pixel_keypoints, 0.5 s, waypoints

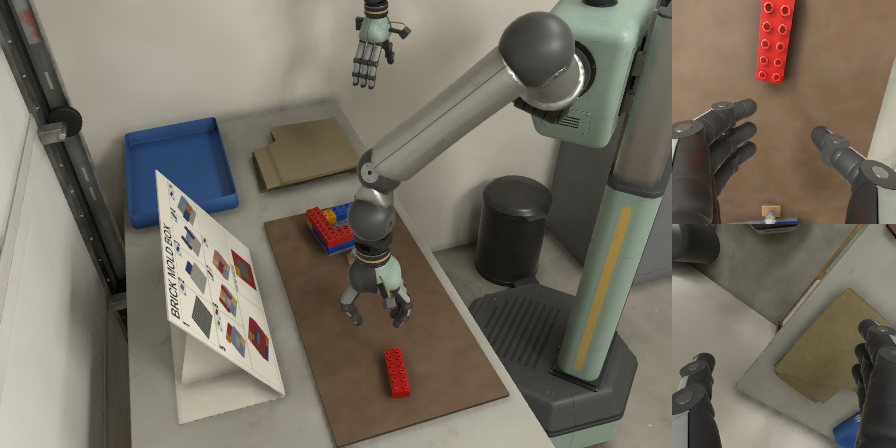R 108 -405 1592, 6 77 64, -52 57 -64, 126, tips 0 -75 145, 23 74 147, 0 74 147, -23 74 147. L 75 168 1123, 8 77 64, -98 17 -9, 50, tips 0 35 145, 23 -33 147, 0 -33 147, -23 -33 147. Base. Camera 938, -6 -77 -64

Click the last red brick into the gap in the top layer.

R539202500553253500526286500 L561626459543699463578691459t500500500i500500500m500500501r500499500 B500500500
